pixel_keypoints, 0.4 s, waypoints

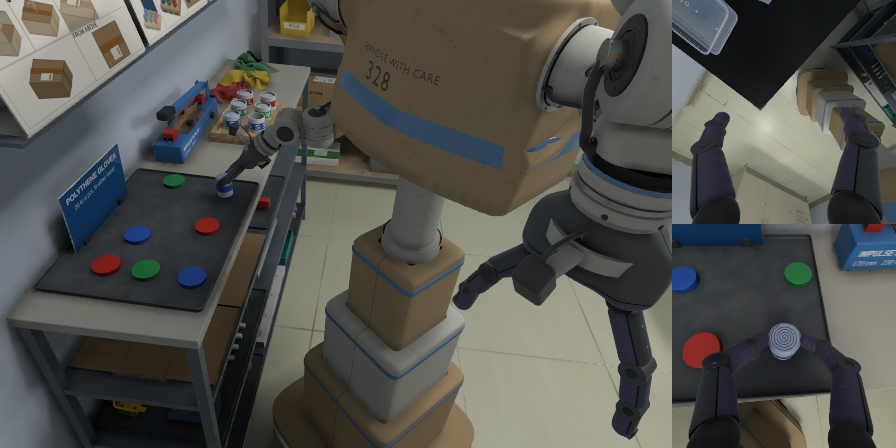R -282 -120 1178, -73 44 52, 20 -59 78, 34, tips 0 -25 146, 0 26 146. L 165 104 377, -6 78 62, -63 -51 58, 126, tips 0 75 146, 0 -74 147. Base. Camera 722, 6 -78 -62

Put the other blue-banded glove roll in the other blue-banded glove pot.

R412340558385374580395367566t500511497i500484495 L758520501627607501786788501 B500500500
